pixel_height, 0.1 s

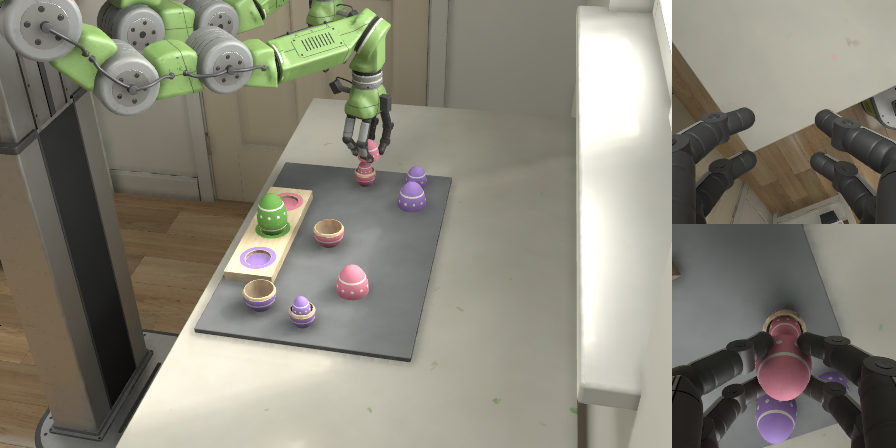R 37 852 1486, 0 100 0, 59 0 80, 16, tips 20 -14 144, 18 18 146, -18 19 146, -18 -20 146. L -44 790 1806, 0 100 0, -68 0 -74, 43, tips 18 30 147, 18 -29 146, -18 -29 146, -18 29 146. Base. Camera 946, -2 57 82, 100 3 0

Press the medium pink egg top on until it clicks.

R367149095500500500485t498521490i500462477m501461477r501539477 L328059156500500500501t500500500i500500500m500500500r500500500 B500500500
